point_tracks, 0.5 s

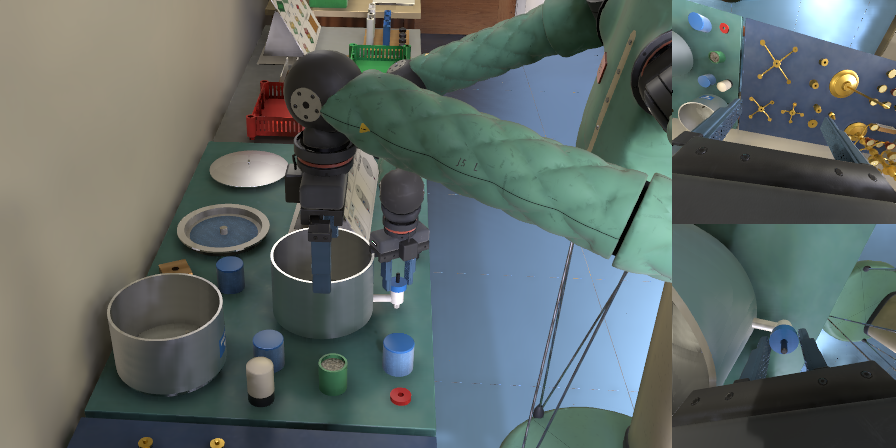R 125 115 1721, 0 85 52, 90 -23 38, 40. L -12 36 1018, 0 86 52, -7 52 -85, 110. Base. Camera 1058, 0 -86 -52
0: (399.0, 229.5, 1.658)
1: (383.8, 283.7, 1.709)
2: (409.5, 276.0, 1.732)
10: (324.3, 163.7, 0.956)
11: (320.4, 284.3, 0.963)
12: (329.1, 224.8, 1.074)
base: (0.000, 0.000, 0.000)

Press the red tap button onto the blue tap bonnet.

0: (405.8, 184.5, 1.688)
1: (389.1, 239.5, 1.737)
2: (417.3, 231.7, 1.763)
10: (316.8, 159.5, 1.074)
11: (296.8, 264.7, 1.084)
12: (333.1, 216.4, 1.189)
base: (0.000, 0.000, -0.001)
